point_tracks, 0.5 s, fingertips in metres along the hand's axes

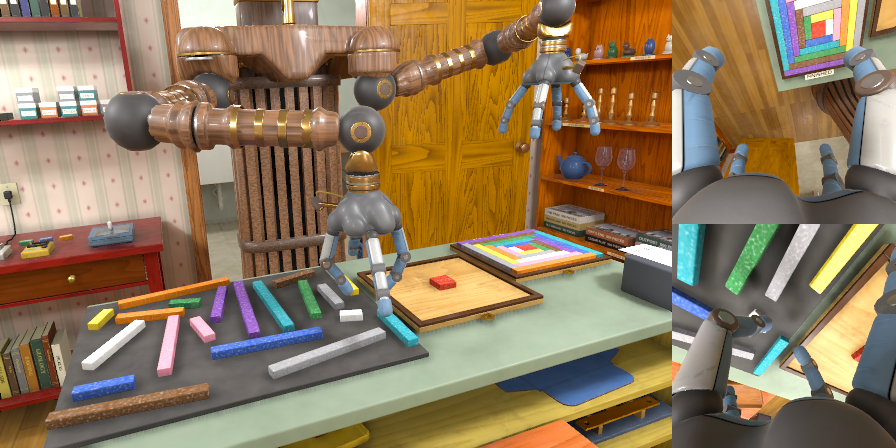R 58 112 886, 5 96 27, 99 -9 12, 52, tips 0 -36 178, 146 0 158, 0 36 179, -146 0 158. L 537 -245 1213, 4 96 27, -59 24 -77, 195, tips 0 110 179, 110 0 179, 0 -110 179, -110 0 179. Camera 418, -4 -96 -27
0: (363.6, 221.0, 0.853)
1: (346.8, 285.0, 0.881)
2: (384.8, 281.0, 0.890)
3 thumb: (0.000, -0.036, 0.178)
4 index: (0.146, 0.000, 0.158)
5 middle: (0.000, 0.036, 0.179)
6 ring: (-0.146, 0.000, 0.158)
10: (549.6, 77.9, 1.180)
11: (534.3, 131.1, 1.130)
12: (555.7, 123.6, 1.295)
13 thumb: (0.000, 0.110, 0.179)
14 index: (0.110, 0.000, 0.179)
15 middle: (0.000, -0.110, 0.179)
16 ring: (-0.110, 0.000, 0.179)

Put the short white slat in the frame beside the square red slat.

0: (346.0, 231.9, 0.837)
1: (328.8, 296.0, 0.868)
2: (368.4, 293.1, 0.872)
4 index: (0.146, 0.000, 0.157)
5 middle: (0.000, 0.036, 0.178)
10: (549.7, 78.0, 1.180)
11: (534.5, 131.2, 1.130)
12: (555.7, 123.6, 1.296)
